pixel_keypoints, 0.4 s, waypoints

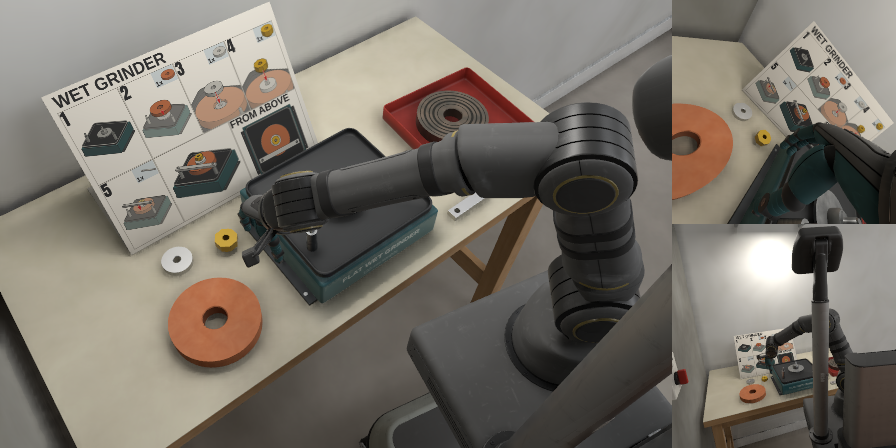R -111 24 893, 2 60 80, -59 -64 49, 66, tips 12 0 104, 20 79 105, 6 79 105. Base. Camera 881, 2 -58 -81

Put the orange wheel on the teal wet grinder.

R375629476393701498376628485t500500500m500501500 B500500500
